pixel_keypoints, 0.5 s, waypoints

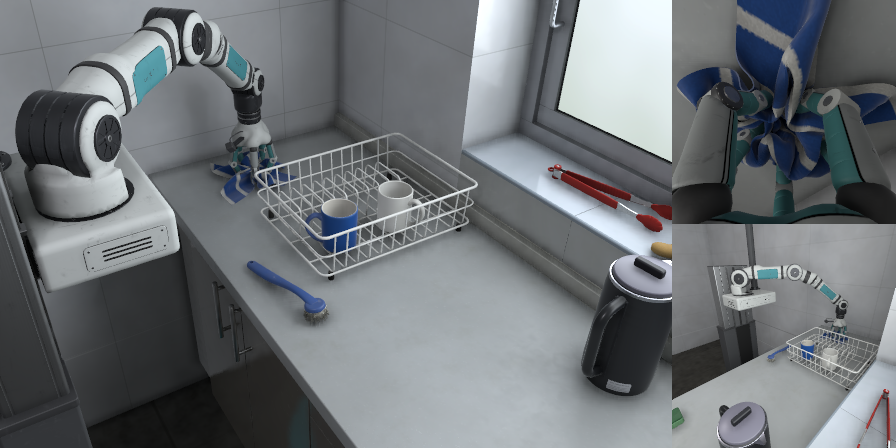R -219 -140 1765, 0 83 56, -21 -54 81, 39, tips 0 -32 147, 24 -8 146, 15 21 146, -14 20 147, -25 -8 147. Camera 882, 0 -83 -56

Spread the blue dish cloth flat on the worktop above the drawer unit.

R414361501418425510417420492t500523491i472509485m482475484r518475484l529510484
